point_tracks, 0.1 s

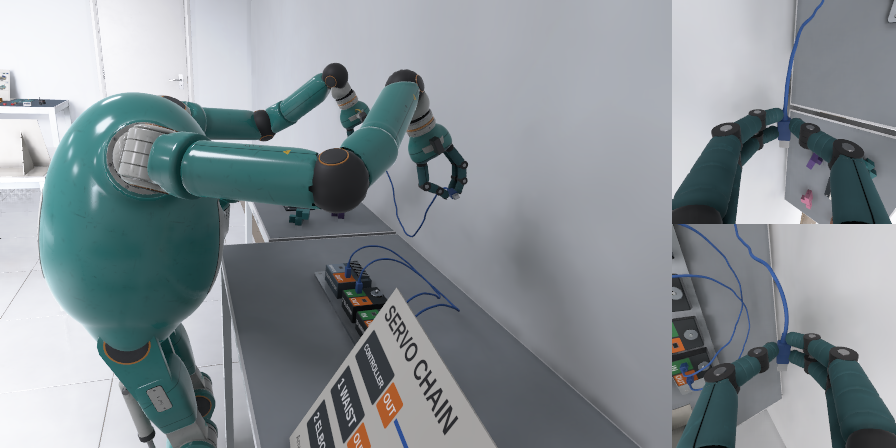R 238 -74 995, 47 76 45, 83 -55 6, 7, tips 0 -14 145, 12 10 146, -12 11 146. L 105 -224 1407, 46 77 45, -84 54 -6, 7, tips 0 14 145, 12 -9 146, -12 -12 147. Base. Camera 582, 5 -94 -34
0: (426.5, 139.6, 0.941)
1: (443.3, 191.3, 0.994)
2: (454.0, 184.2, 0.995)
3: (0.000, -0.014, 0.145)
4: (0.012, 0.010, 0.146)
5: (-0.012, 0.011, 0.146)
10: (352.6, 112.0, 1.353)
11: (366.7, 149.7, 1.407)
12: (374.4, 144.9, 1.408)
13: (0.000, 0.014, 0.145)
14: (0.012, -0.009, 0.146)
15: (-0.012, -0.012, 0.147)
base: (0.000, 0.000, 0.000)

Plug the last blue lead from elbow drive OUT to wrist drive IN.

0: (421.2, 131.8, 0.943)
1: (439.5, 182.9, 0.996)
2: (447.3, 177.7, 0.997)
3: (0.000, 0.001, 0.139)
4: (0.012, 0.000, 0.142)
5: (-0.012, 0.000, 0.142)
10: (350.4, 107.2, 1.345)
11: (365.6, 144.8, 1.398)
12: (371.3, 141.2, 1.400)
13: (0.000, -0.004, 0.136)
14: (0.012, 0.004, 0.140)
15: (-0.012, 0.002, 0.140)
